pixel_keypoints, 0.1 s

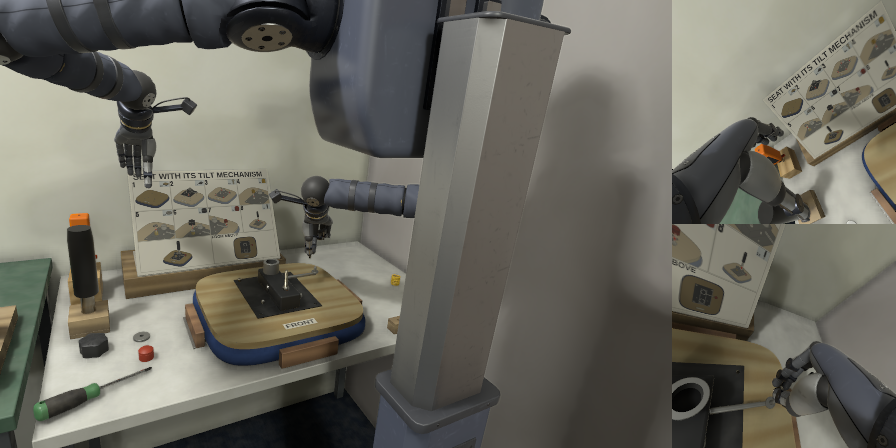R -72 72 1152, -8 95 31, 5 -31 95, 1, tips 15 37 124, 24 52 125, 6 56 126, -10 41 61, -22 40 55. L -439 -108 954, -8 95 31, 47 31 -82, 96, tips 15 12 123, 21 -106 124, 4 -106 125, -13 -107 122, -28 -104 102. Base. Camera 589, 8 -95 -31

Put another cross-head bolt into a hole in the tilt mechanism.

R462473514460536516460533509t500505499i500499500m500496498r500500500l500499500 L307349500313437500308421500 B500500500
